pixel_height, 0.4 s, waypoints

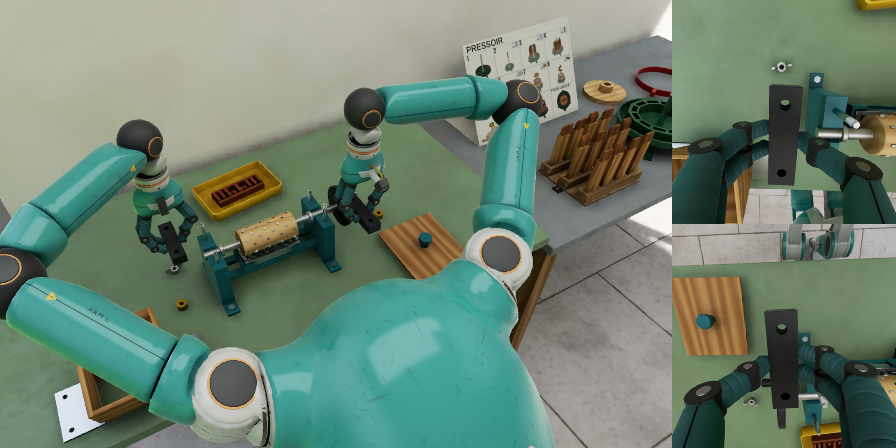R 46 736 795, 0 100 0, -87 0 -50, 22, tips 0 -20 145, 12 19 147, -12 19 146. L -327 751 726, 0 100 0, 88 0 47, 22, tips 0 19 145, 12 -20 147, -12 -20 146. Base. Camera 921, -1 70 71, 100 1 0

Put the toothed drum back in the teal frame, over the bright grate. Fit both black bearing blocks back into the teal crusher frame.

R328186202500501500485t500523489i500481493m500483494 L200222199500500500485t500477490i500519493m500518494 B500500500
